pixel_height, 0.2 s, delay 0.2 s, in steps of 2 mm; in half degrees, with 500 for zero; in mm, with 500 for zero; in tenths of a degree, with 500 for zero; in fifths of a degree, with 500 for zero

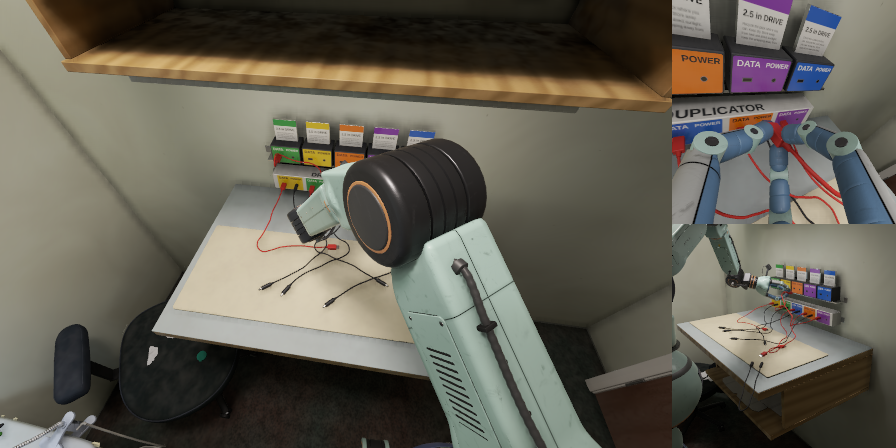R 99 524 565, 62 31 72, 70 19 -69, 12, tips 0 -20 147, 10 0 144, -11 0 144. Base. Head 8 50. Camera 1554, 0 77 64, 100 0 0

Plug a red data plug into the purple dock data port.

R370183514511508467498t500501500i481497489m520497488
